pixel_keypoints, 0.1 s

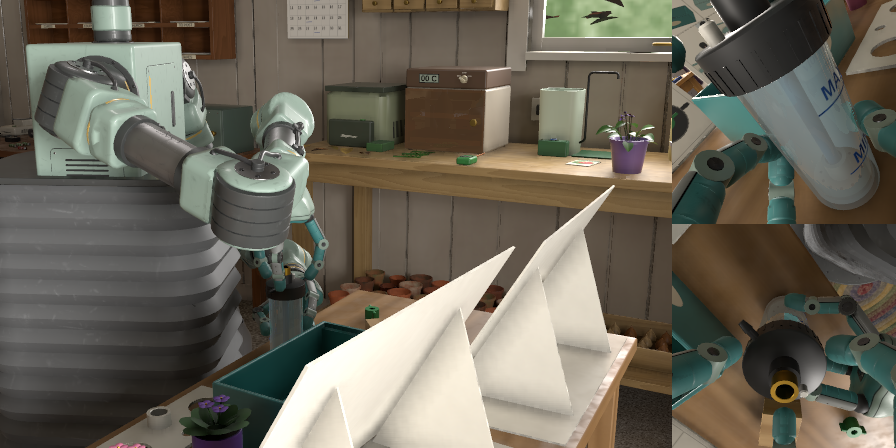R -79 79 1252, 1 97 24, 16 -23 96, 64, tips 0 -40 146, 36 19 146, -33 19 146. L -54 167 1284, 16 39 -91, -99 3 -16, 32, tips 0 58 146, 6 -4 148, -4 -5 147. Base. Camera 515, 0 -97 -23

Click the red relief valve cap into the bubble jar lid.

R448436495442561493455538498t500498500i502502500m496502500 L458601500447654499485651501t500468495i468519471m531519472 B500500500
